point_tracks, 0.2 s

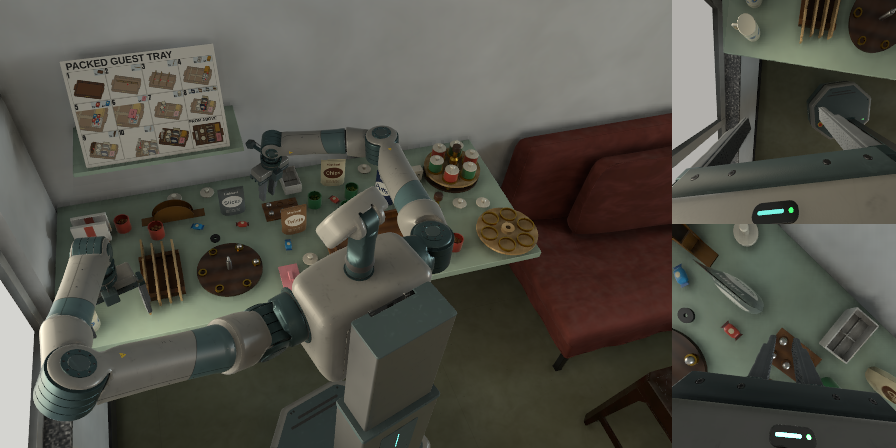R -239 -104 2058, -16 56 82, 68 -54 50, 30. L -527 233 1457, -3 66 75, 84 -38 37, 128. Base. Camera 1558, 4 -66 -75
0: (268.4, 171.1, 1.960)
1: (260.5, 196.6, 2.045)
2: (271.2, 189.1, 2.071)
10: (107.1, 290.1, 1.367)
11: (148.6, 305.1, 1.485)
12: (89.4, 332.0, 1.429)
base: (0.000, 0.000, 0.000)

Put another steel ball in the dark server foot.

0: (268.6, 172.5, 1.964)
1: (260.6, 197.8, 2.050)
2: (271.2, 190.3, 2.075)
10: (107.3, 290.2, 1.367)
11: (148.7, 305.1, 1.485)
12: (89.5, 332.0, 1.429)
